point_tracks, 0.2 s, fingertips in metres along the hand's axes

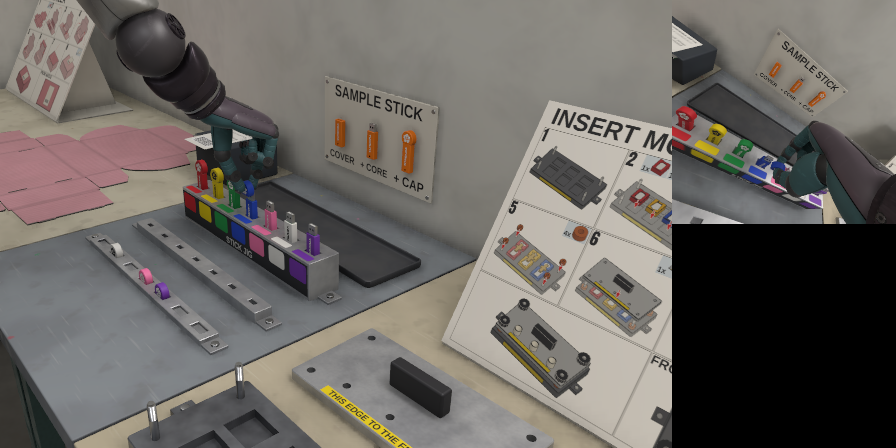R -123 -59 911, 2 89 45, 82 -27 50, 0, tips 15 35 124, 16 55 125, 7 45 63, -10 42 57, -22 41 51. Base. Camera 447, 1 -91 -42
0: (239.2, 96.1, 0.857)
1: (240.3, 182.5, 0.906)
2: (253.1, 179.0, 0.916)
3 thumb: (0.015, 0.035, 0.124)
4 index: (0.016, 0.055, 0.125)
5 middle: (0.007, 0.045, 0.063)
6 ring: (-0.010, 0.042, 0.057)
7 little: (-0.022, 0.041, 0.051)
base: (0.000, 0.000, 0.000)

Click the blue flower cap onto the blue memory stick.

0: (243.5, 91.7, 0.874)
1: (244.6, 176.6, 0.923)
2: (257.1, 173.3, 0.933)
3 thumb: (0.017, 0.046, 0.120)
4 index: (0.018, 0.044, 0.121)
5 middle: (0.007, 0.045, 0.062)
6 ring: (-0.011, 0.042, 0.056)
7 little: (-0.021, 0.041, 0.051)
